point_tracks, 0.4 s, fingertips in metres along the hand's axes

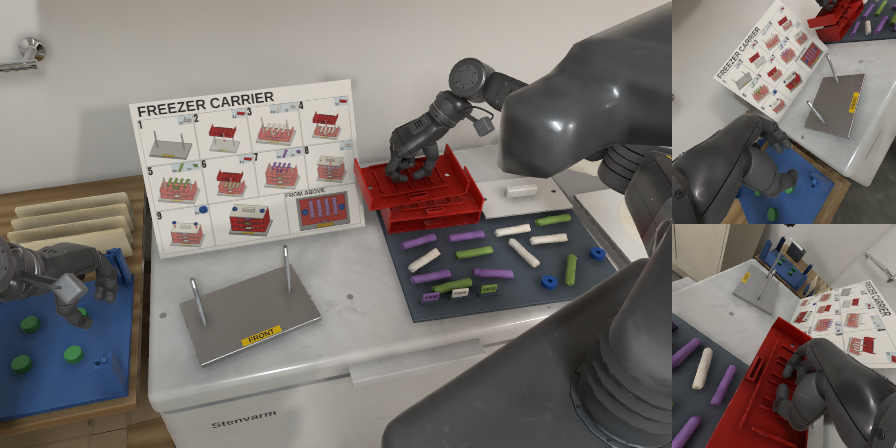R 142 -85 1038, 0 72 70, -98 15 -15, 3, tips 17 34 107, 18 58 108, 7 45 63, -10 42 57, -22 41 51. L -333 115 732, 0 72 70, -24 68 -70, 31, tips 15 -24 124, 23 -70 125, 6 -70 125, -10 -40 66, -21 -39 60. Base. Camera 782, 0 -72 -69
0: (414.2, 128.0, 0.954)
1: (413.4, 178.9, 1.039)
2: (402.1, 180.5, 1.036)
3 thumb: (0.017, 0.034, 0.107)
4 index: (0.018, 0.058, 0.108)
5 middle: (0.007, 0.045, 0.063)
6 ring: (-0.010, 0.042, 0.057)
7 little: (-0.022, 0.041, 0.051)
10: (62.4, 246.4, 0.648)
11: (83.0, 321.2, 0.714)
12: (103.7, 292.0, 0.749)
13 thumb: (0.015, -0.024, 0.124)
14 index: (0.023, -0.070, 0.125)
15 middle: (0.006, -0.070, 0.125)
16 ring: (-0.010, -0.040, 0.066)
17 little: (-0.021, -0.039, 0.060)
base: (0.000, 0.000, 0.000)

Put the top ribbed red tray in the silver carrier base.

0: (372.7, 140.3, 0.903)
1: (374.3, 192.5, 0.989)
2: (364.1, 194.4, 0.985)
3 thumb: (0.018, 0.040, 0.103)
4 index: (0.019, 0.053, 0.105)
5 middle: (0.007, 0.044, 0.063)
6 ring: (-0.010, 0.043, 0.056)
7 little: (-0.021, 0.041, 0.051)
10: (62.3, 246.4, 0.649)
11: (82.9, 321.2, 0.714)
12: (103.7, 291.9, 0.750)
